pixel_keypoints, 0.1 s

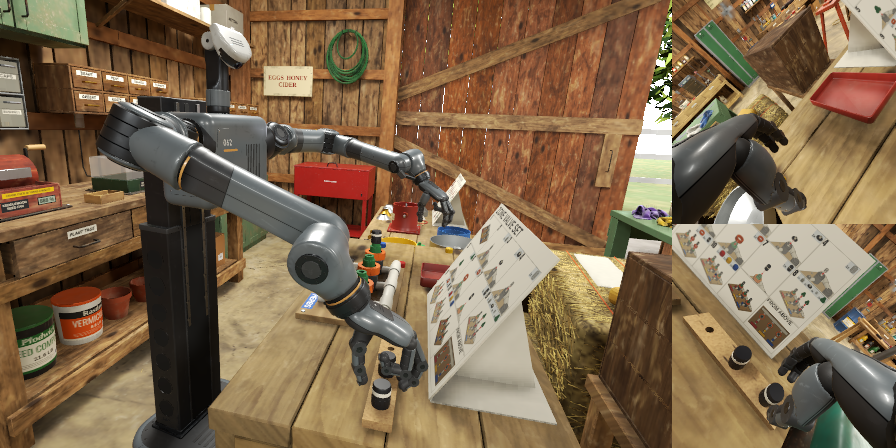R 71 231 588, -4 97 25, 100 4 4, 45, tips 16 16 124, 26 77 125, 6 77 125, -13 40 67. L 333 -14 1332, -4 97 26, -85 -17 50, 70, tips 17 -3 124, 27 -90 125, 6 -90 125, -13 -40 67. Base. Camera 431, 4 -97 -25

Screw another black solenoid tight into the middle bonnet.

R552620503526726503565727502t500502500i500499500m500498500r500500500 L599441500582489502610496498t500500500i500500500m500499500r500500500 B500500500
